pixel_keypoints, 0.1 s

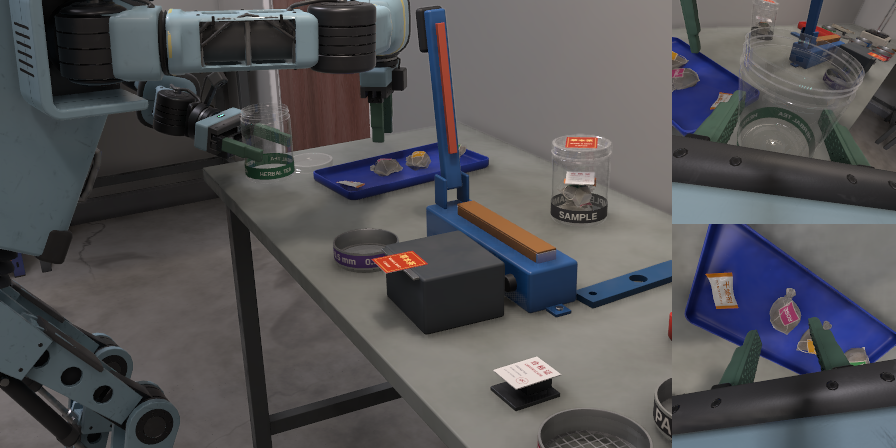R 84 -169 1602, 5 93 37, 28 -37 89, 53. L -112 -132 1512, 86 33 -39, -49 34 -80, 81. Base. Camera 527, -6 -93 -37

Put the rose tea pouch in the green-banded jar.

R547261497544367496554351497 L393369475439411477467386476 B500500500
